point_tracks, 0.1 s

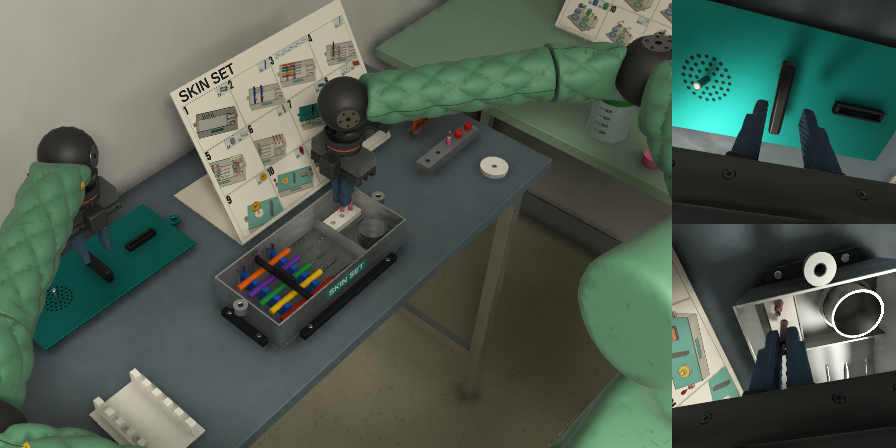R 11 -48 1491, -1 70 71, 74 48 -47, 6. L -409 42 1407, -1 70 71, 68 -52 53, 32. Camera 1099, 1 -70 -71
0: (342.4, 144.7, 1.406)
1: (335.9, 192.8, 1.498)
2: (346.8, 199.6, 1.485)
10: (79.0, 196.5, 1.321)
11: (106.1, 239.9, 1.420)
12: (80.7, 256.2, 1.393)

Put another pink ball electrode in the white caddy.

0: (342.4, 150.4, 1.414)
1: (336.4, 198.2, 1.504)
2: (346.3, 204.4, 1.493)
10: (79.1, 196.5, 1.321)
11: (106.1, 239.9, 1.420)
12: (80.8, 256.2, 1.393)
